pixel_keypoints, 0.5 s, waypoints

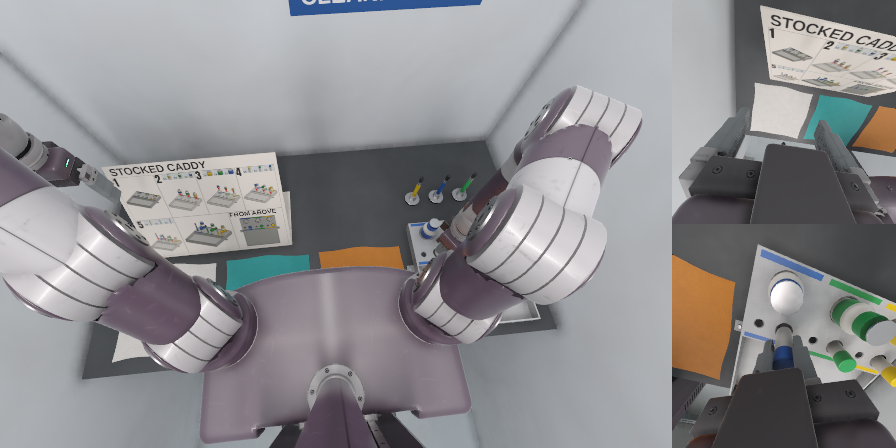R 303 65 808, -1 41 91, 81 -53 24, 26. L -500 -54 586, 0 41 91, 100 -9 4, 94. Base. Head -6 66. Camera 855, 0 -41 -91

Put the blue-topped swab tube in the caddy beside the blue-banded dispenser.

R623510515602540514610530511 L196404500281455500223462500
